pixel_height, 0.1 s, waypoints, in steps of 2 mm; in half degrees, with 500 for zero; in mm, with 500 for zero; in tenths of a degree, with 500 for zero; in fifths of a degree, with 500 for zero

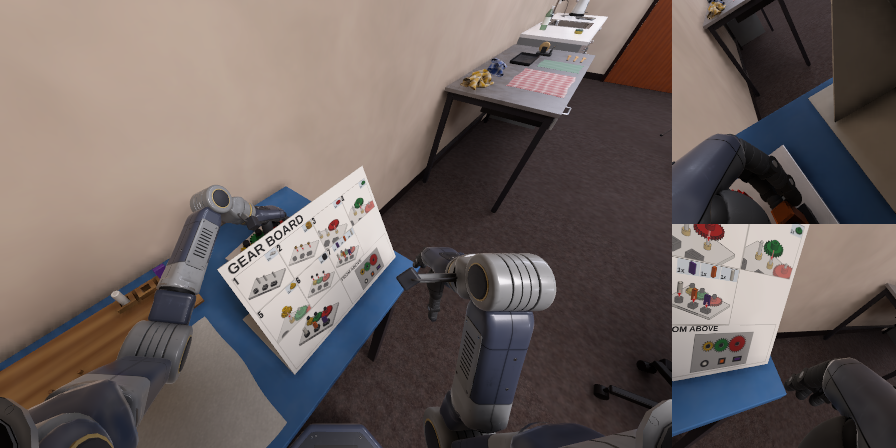R 183 467 273, 0 100 0, 0 0 100, 96, tips 15 -12 123, 21 106 124, 4 106 125, -13 107 122, -28 104 102. L -161 575 498, 16 98 -7, -65 5 -76, 12, tips 15 -33 125, 24 -59 126, 6 -60 126, -10 -43 56, -22 -41 50. Base. Head 0 46. Camera 1478, 0 72 70, 100 0 0

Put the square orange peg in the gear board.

R424286505 L281238450499500500515t500508500i500490500m500490500r500501502l501500501 B500500500 E503499
